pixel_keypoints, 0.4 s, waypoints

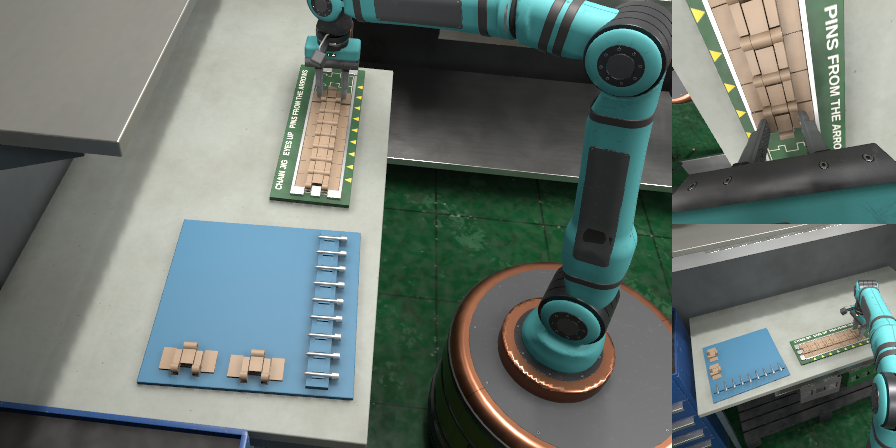R -8 -286 1443, -2 69 73, -99 -9 5, 40. Camera 896, 5 -68 -73

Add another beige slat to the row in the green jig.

R498232502507305502483302501
